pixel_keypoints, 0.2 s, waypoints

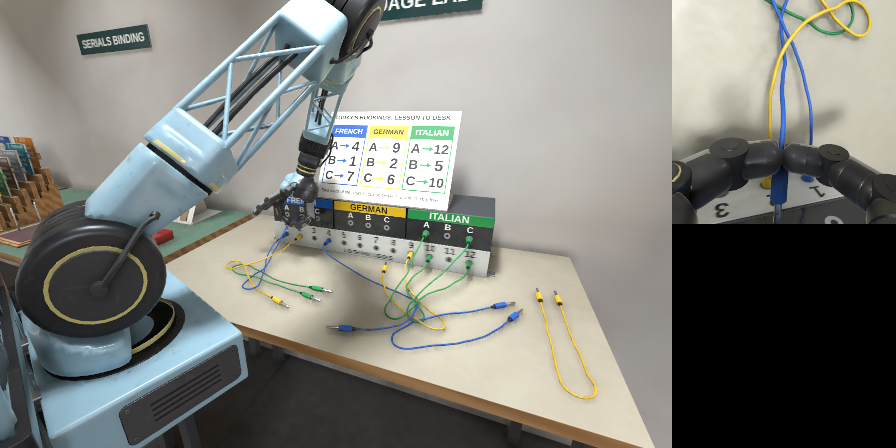R -152 1 1078, -33 87 37, -87 -43 23, 0, tips 0 -14 158, 30 109 169, 0 8 160, -30 114 166. Base. Camera 501, -2 -93 -36

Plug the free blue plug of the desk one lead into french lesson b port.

R463449503455501503450497503t500506496i500492505m500490494r500492505 B500500500
